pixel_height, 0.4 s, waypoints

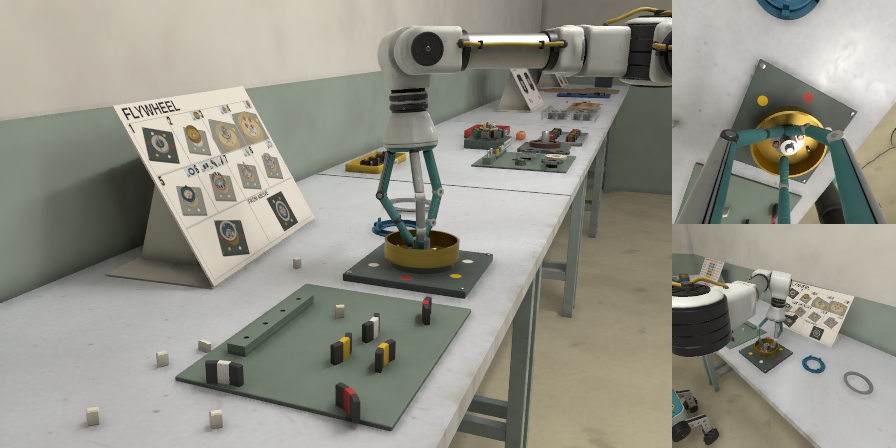R 125 316 1065, 6 99 -8, 89 -9 -45, 28, tips 0 -7 200, 6 4 199, -41 24 200. Base. Camera 356, 0 26 96, 100 0 0

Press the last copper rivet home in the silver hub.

R414244031500500500498t500501500i498498501m500500500 B500500500
